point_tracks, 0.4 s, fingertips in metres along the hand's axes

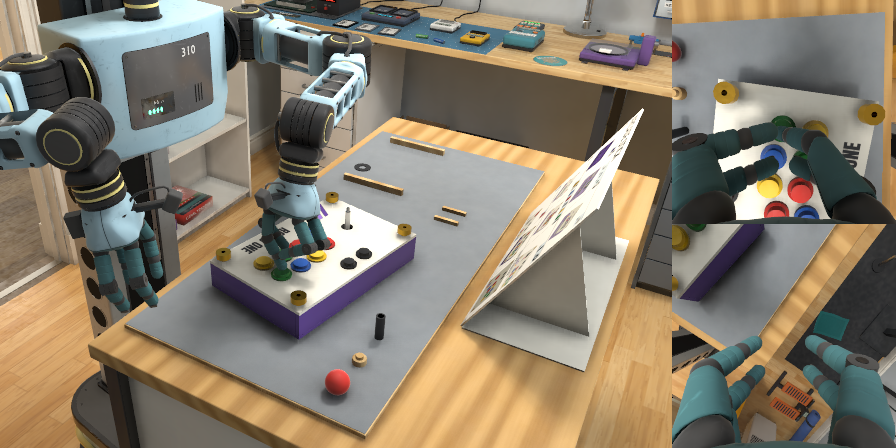R -258 81 873, 17 83 53, 12 51 -85, 44, tips 18 -30 131, 19 30 131, -19 30 131, -19 -30 131. L -85 58 1043, -19 94 27, -84 -30 46, 0, tips 2 -3 131, 19 -13 106, -19 -12 105, -19 13 106. Base. Camera 679, 3 -86 -52
0: (106.6, 207.5, 0.809)
1: (141.7, 270.7, 0.900)
2: (135.3, 299.6, 0.846)
3 thumb: (0.018, -0.030, 0.131)
4 index: (0.019, 0.030, 0.131)
5 middle: (-0.019, 0.030, 0.131)
6 ring: (-0.019, -0.030, 0.131)
10: (294.2, 187.0, 1.010)
11: (275.8, 258.2, 1.047)
12: (286.0, 262.3, 1.038)
13 thumb: (0.002, -0.003, 0.131)
14 index: (0.019, -0.013, 0.106)
15 middle: (-0.019, -0.012, 0.105)
16 ring: (-0.019, 0.013, 0.106)
base: (0.000, 0.000, 0.000)

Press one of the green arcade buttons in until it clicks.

0: (107.2, 208.7, 0.809)
1: (142.2, 271.8, 0.899)
2: (135.8, 300.7, 0.845)
6 ring: (-0.019, -0.029, 0.131)
10: (276.8, 179.9, 1.030)
11: (259.4, 249.8, 1.068)
12: (269.2, 253.8, 1.059)
13 thumb: (0.001, 0.000, 0.133)
14 index: (0.019, -0.013, 0.105)
15 middle: (-0.019, -0.013, 0.105)
